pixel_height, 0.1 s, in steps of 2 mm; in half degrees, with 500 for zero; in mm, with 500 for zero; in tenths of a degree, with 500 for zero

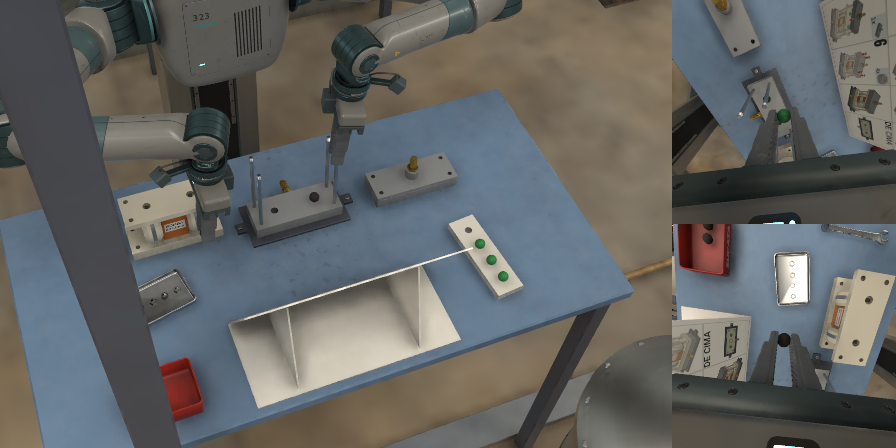R -194 1336 959, -9 100 -2, -37 -1 93, 18. L 46 1306 1127, -10 99 -4, 13 -3 -99, 19. Base. Camera 2420, 3 81 59, 100 -3 0

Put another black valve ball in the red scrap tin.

R188266532500500497492 L299150557501485503490 B500500500
